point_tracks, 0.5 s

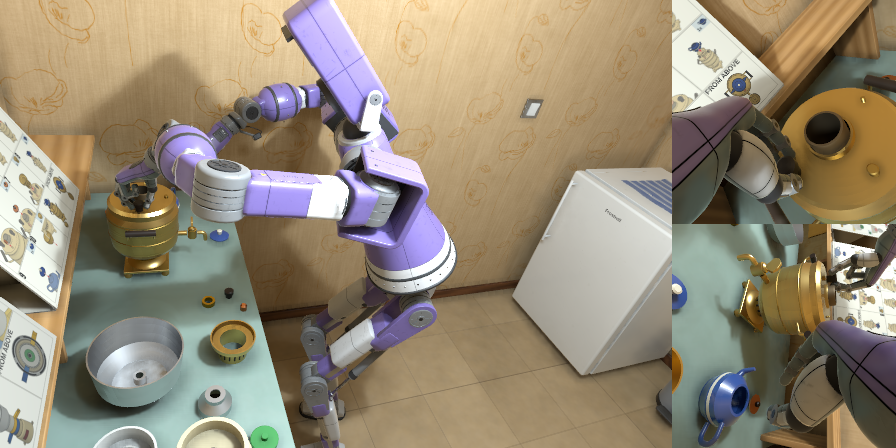R -429 -196 1431, -75 46 48, -20 53 -82, 14, tips 15 26 124, 15 67 125, 6 44 75, -10 41 66. L -481 -50 1128, -16 82 55, 99 16 5, 17, tips 18 -31 124, 24 -64 126, 5 -62 125, -10 -43 56. Base. Camera 909, 16 -81 -56
0: (221.0, 138.7, 1.374)
1: (198.9, 157.6, 1.446)
2: (194.0, 162.3, 1.417)
3: (0.015, 0.026, 0.124)
4: (0.015, 0.067, 0.125)
5: (0.006, 0.044, 0.075)
6: (-0.010, 0.041, 0.066)
10: (133.9, 158.5, 1.062)
11: (145.6, 203.7, 1.129)
12: (130.5, 201.3, 1.127)
13: (0.018, -0.031, 0.124)
14: (0.024, -0.064, 0.126)
15: (0.005, -0.062, 0.125)
16: (-0.010, -0.043, 0.056)
base: (0.000, 0.000, 0.000)

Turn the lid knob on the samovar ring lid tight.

0: (221.0, 138.6, 1.375)
1: (199.0, 157.5, 1.446)
2: (194.1, 162.2, 1.418)
4: (0.015, 0.068, 0.125)
5: (0.006, 0.044, 0.074)
10: (134.4, 158.3, 1.062)
11: (147.3, 203.7, 1.130)
12: (129.7, 200.8, 1.128)
13: (0.019, -0.028, 0.124)
14: (0.024, -0.067, 0.126)
15: (0.005, -0.065, 0.125)
